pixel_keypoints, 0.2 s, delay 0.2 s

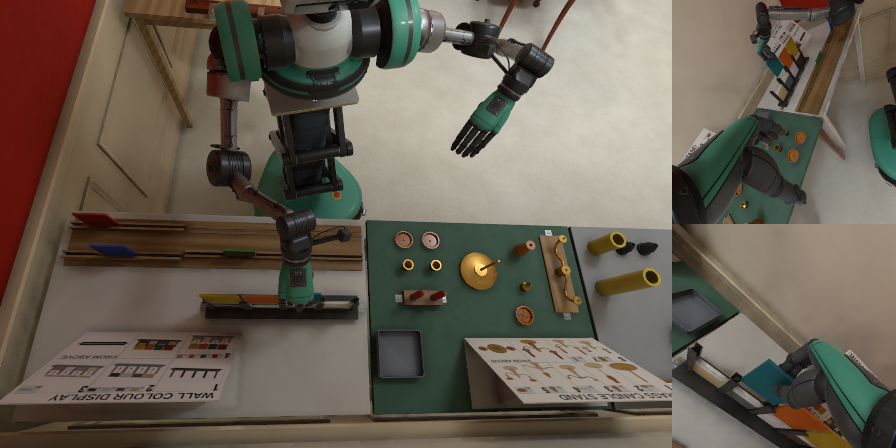R -81 172 861, -13 39 91, 10 92 -38, 1, tips 15 37 124, 23 54 125, 5 52 125, -10 43 56, -22 42 51. L 347 -235 959, -11 35 93, 63 -70 34, 90, tips 15 6 125, 21 -99 125, 4 -99 125, -12 -100 122, -28 -100 105. Base. Camera 1083, 10 -35 -93

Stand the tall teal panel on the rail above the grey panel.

R468589515465603511466611514t499516494i499492497m500490495r500499500l500500500 L651323500640347501617387499t500500500i500500500m500500500r500500500l500500500 B500500500
